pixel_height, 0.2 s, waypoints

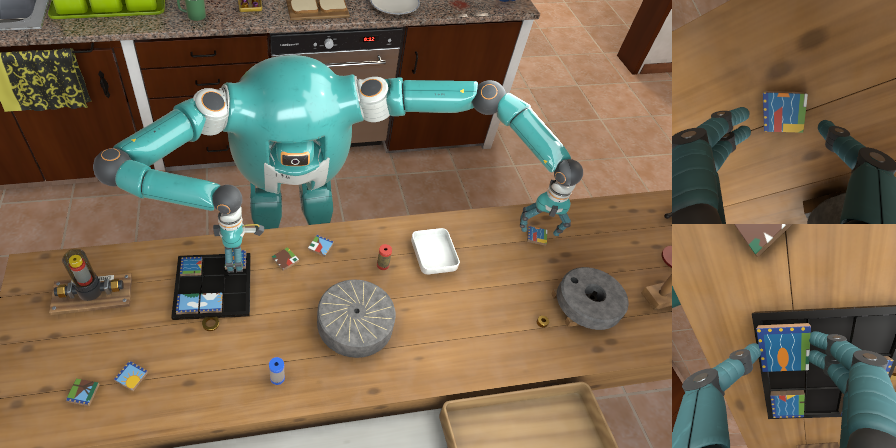R -218 1291 959, 0 100 0, 9 0 -100, 52, tips 0 -34 146, 12 35 147, -12 35 147. L 665 1294 1098, 1 100 1, 97 0 -26, 76, tips 0 47 145, 12 -46 147, -12 -46 147. Base. Camera 1338, 3 76 64, 100 -4 0

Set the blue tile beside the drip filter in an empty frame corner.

R235257044500500500485t500508498i500493499m500493499 L540228040500500500501t500500500i500499500m500500500 B500500500
